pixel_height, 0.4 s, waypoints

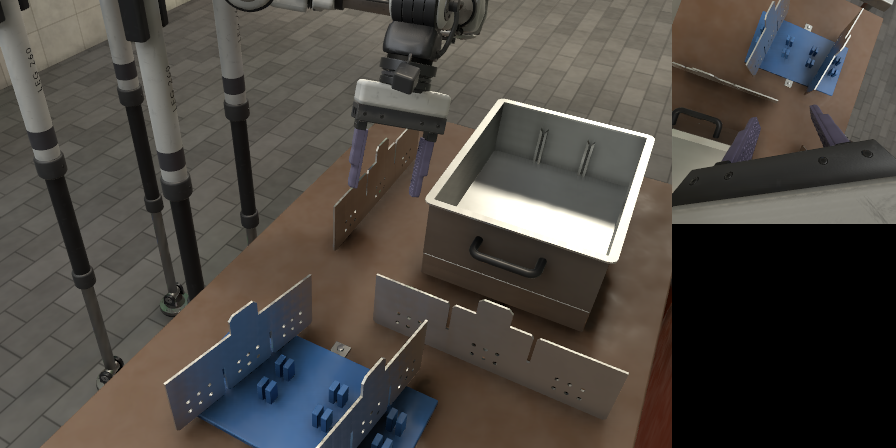R 69 468 656, -16 90 -41, -98 -19 -3, 70. Base. Camera 688, 1 63 77, 100 -1 0

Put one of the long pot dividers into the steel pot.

R414210204492448492462
